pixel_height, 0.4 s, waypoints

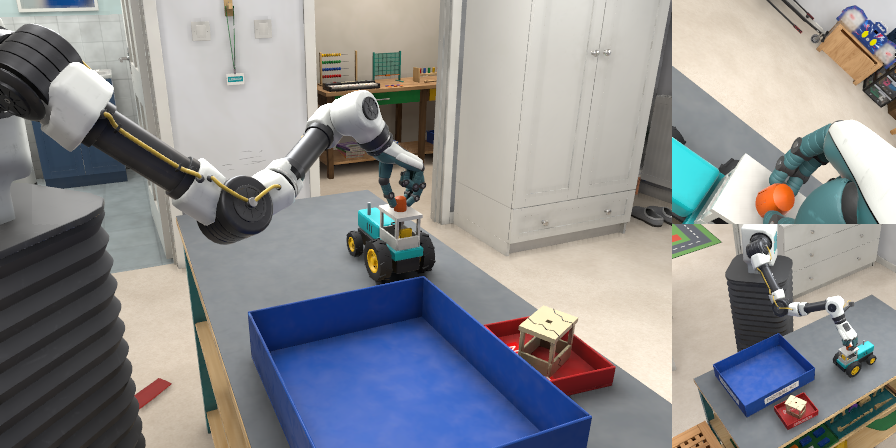R 125 387 1112, 1 100 1, 91 -1 41, 18, tips 14 31 123, 23 65 125, 6 64 124, -10 42 56, -22 41 51. Base. Camera 561, -1 37 93, 100 2 0

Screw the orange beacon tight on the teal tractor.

R398205162499565501485t505531486i498483494m500485494r500500500l501499501 B500500500
